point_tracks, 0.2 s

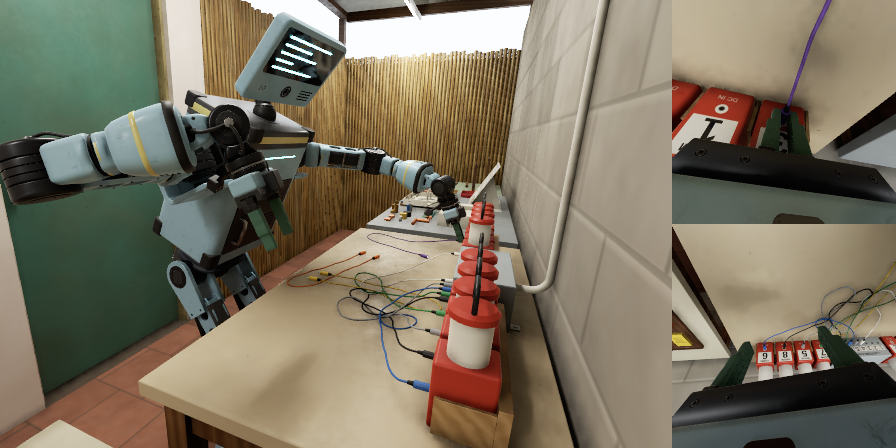R -106 21 649, 38 91 17, 14 -24 96, 90. L 469 54 1316, 35 94 7, 39 -21 90, 11. Base. Camera 413, 3 -97 -25
0: (250.1, 173.9, 0.629)
1: (268.0, 243.1, 0.596)
2: (286.1, 226.8, 0.702)
10: (449.8, 207.4, 1.307)
11: (460.3, 236.4, 1.329)
12: (459.8, 238.5, 1.302)
base: (0.000, 0.000, 0.000)

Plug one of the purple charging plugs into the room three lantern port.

0: (250.8, 174.1, 0.628)
1: (268.6, 243.3, 0.596)
2: (286.6, 227.0, 0.702)
10: (448.7, 207.0, 1.308)
11: (459.8, 236.2, 1.324)
12: (459.5, 237.6, 1.306)
